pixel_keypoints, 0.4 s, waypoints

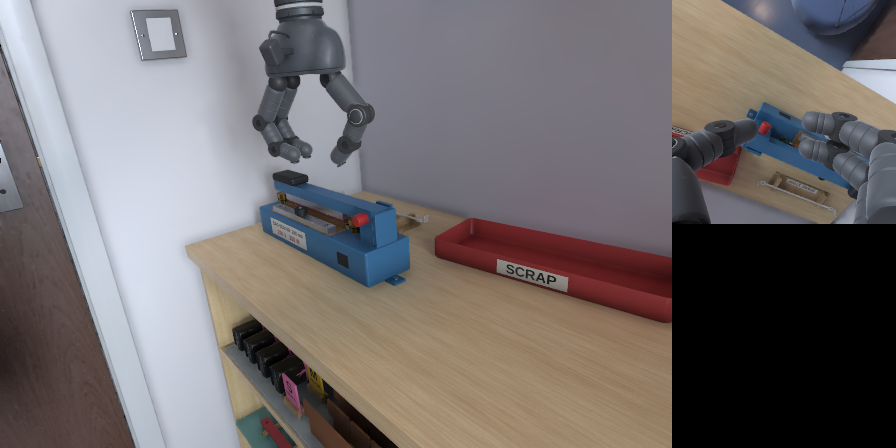R -28 -91 618, 9 93 35, -86 -10 50, 42, tips 0 -38 164, 15 27 160, -15 27 160. Camera 339, -10 -93 -35

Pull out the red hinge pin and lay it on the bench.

R469266500493402507466400494t500512495i500495500m500495500
